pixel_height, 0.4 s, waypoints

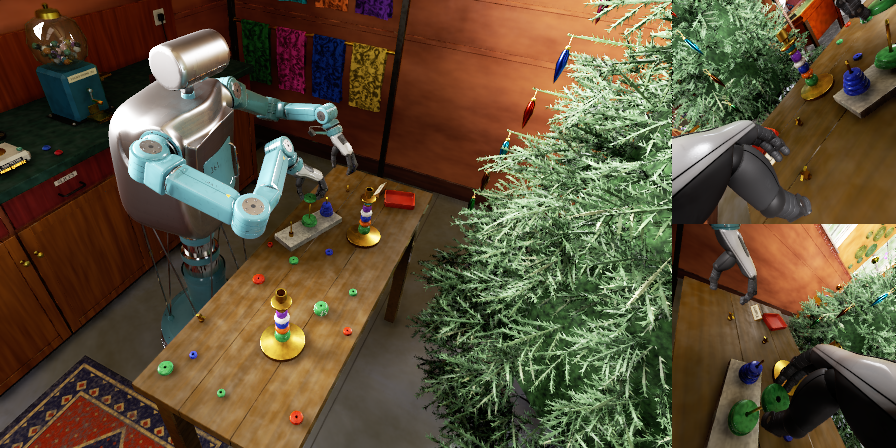R -36 853 1165, 0 100 0, 97 0 23, 38, tips 16 18 125, 24 71 126, 7 72 126. L 79 908 1436, 0 100 0, -79 0 62, 61, tips 16 -9 125, 24 -85 125, 7 -85 125. Base. Camera 1010, 4 64 77, 100 -6 0

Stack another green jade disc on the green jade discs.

R309202125500500500485t500506499i500497499m500497499 L341167102500500500499t500500500i500500500 B500500500
